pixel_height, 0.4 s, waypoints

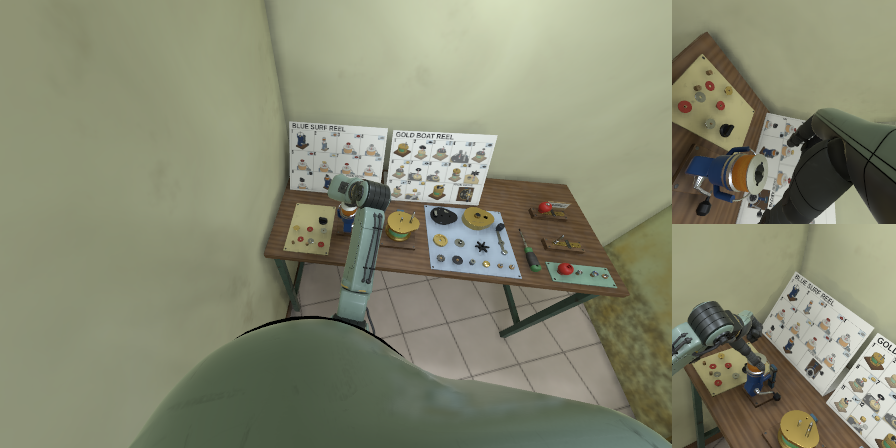R 45 657 602, 30 79 54, -87 -1 49, 80, tips 20 -11 148, 20 123 149, 8 52 90, -13 49 80. Camera 884, 0 80 60, 100 0 0

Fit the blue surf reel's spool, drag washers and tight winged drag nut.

R342197235488512512475t500519501i500484501m500500500r500500500
